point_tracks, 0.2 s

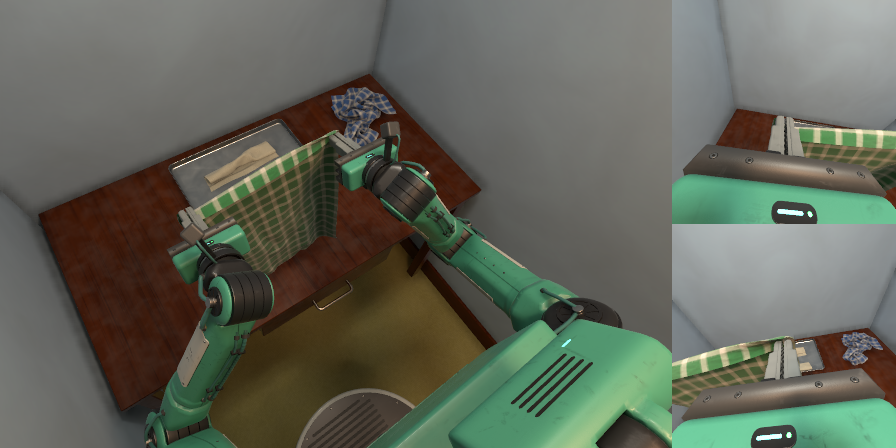R 2 -164 824, -57 -56 61, 82 -46 34, 2. L -252 -12 716, -57 -56 61, 82 -47 34, 2. Base. Camera 1996, 9 -49 -87
0: (374.1, 169.1, 0.751)
1: (331.6, 142.0, 0.820)
2: (340.7, 137.6, 0.828)
10: (215.4, 258.4, 0.643)
11: (193.5, 212.8, 0.719)
12: (181.5, 218.7, 0.712)
base: (0.000, 0.000, 0.000)

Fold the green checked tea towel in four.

0: (374.2, 169.2, 0.751)
1: (331.4, 142.1, 0.820)
2: (341.1, 137.5, 0.828)
10: (215.4, 258.5, 0.643)
11: (193.8, 212.7, 0.719)
12: (181.1, 219.0, 0.711)
